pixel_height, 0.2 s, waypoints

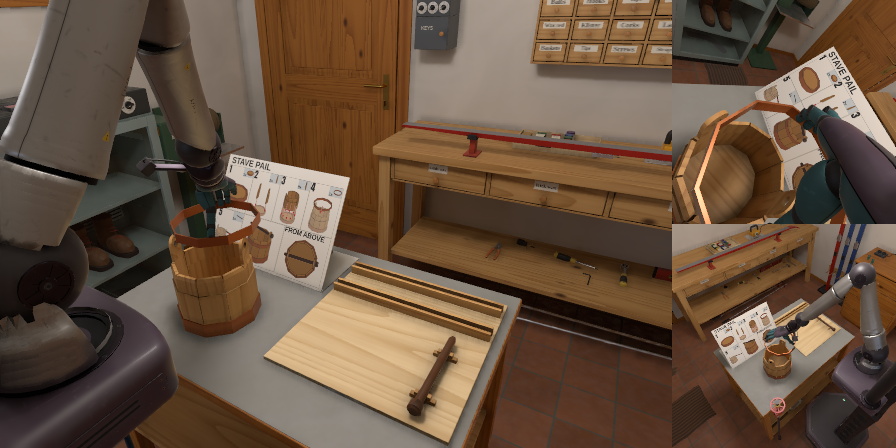R -278 424 847, 1 100 0, -17 0 98, 96, tips 15 -29 112, 21 130 107, 4 129 109, -12 131 105, -31 125 83. Base. Camera 669, -2 46 89, 100 3 0

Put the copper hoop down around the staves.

R203229223501499499500t507473470i500506495m498519486r498513489l500500500 B500500500
